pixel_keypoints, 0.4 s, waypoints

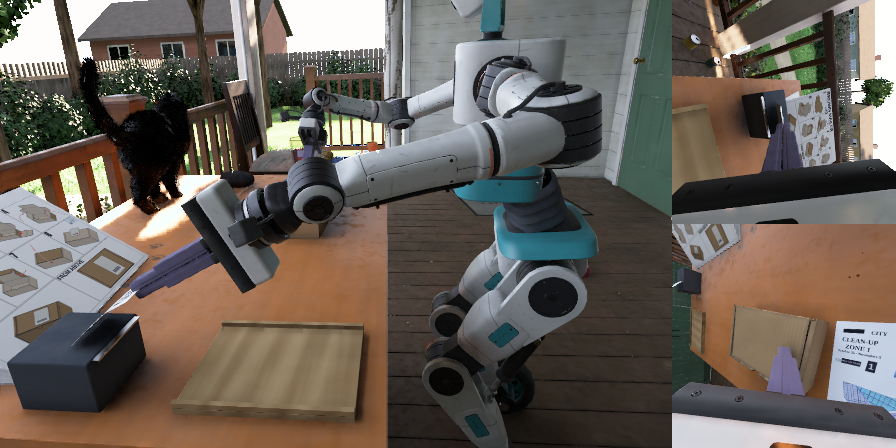R -86 -112 1254, -11 96 -27, 12 28 95, 0. L -246 78 588, -86 45 23, -50 -83 -25, 0. Base. Camera 413, -5 -94 -35

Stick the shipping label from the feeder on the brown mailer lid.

R473385502467442503469446503 L411468611341519607347532605 B500500500
